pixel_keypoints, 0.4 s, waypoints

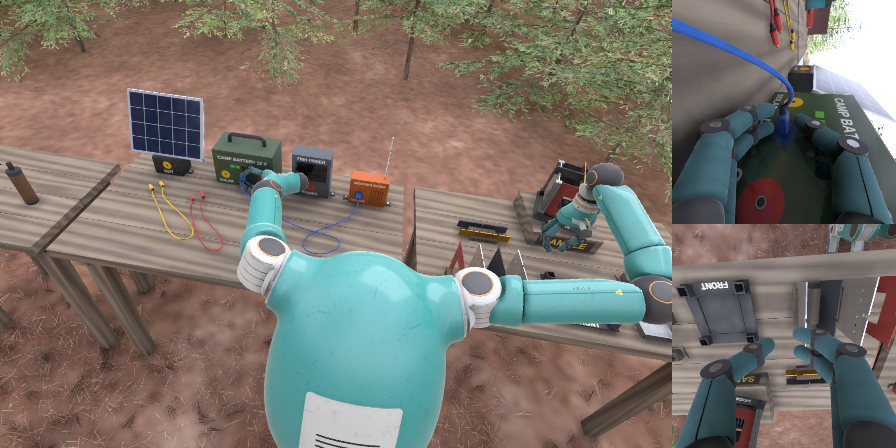R 615 61 1031, -8 72 69, -98 -16 6, 20, tips 0 -19 145, 12 18 147, -12 18 147. L -360 -175 1458, -94 -8 32, -12 -81 -57, 21, tips 0 19 145, 12 -18 146, -12 -19 146. Base. Camera 950, 8 -73 -68

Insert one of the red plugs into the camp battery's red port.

R739484501725533501708529502t500500500i500500500m500500500 L438428467409423472415440476t500500500i500500500m500501500 B500500500
